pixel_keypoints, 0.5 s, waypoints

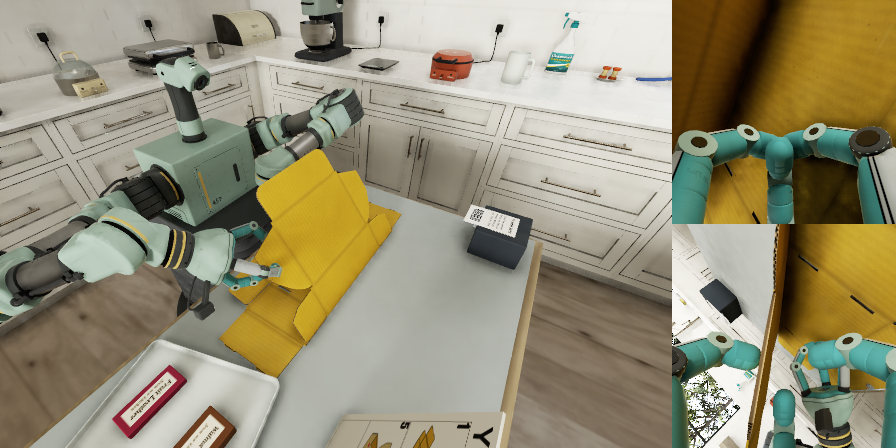R -118 75 568, 76 21 61, -58 -19 79, 40, tips 0 -27 132, 24 14 132, -24 14 133. L -26 61 750, 58 82 -6, -82 57 -8, 0, tips 0 5 131, 5 -7 133, 8 1 121. Base. Camera 555, -1 -76 -64

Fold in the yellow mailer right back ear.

R417550395488589397478558395t500500501i500500500m500500500 L462484508485546510494536510t500502500i495504496m491496510 B500500500
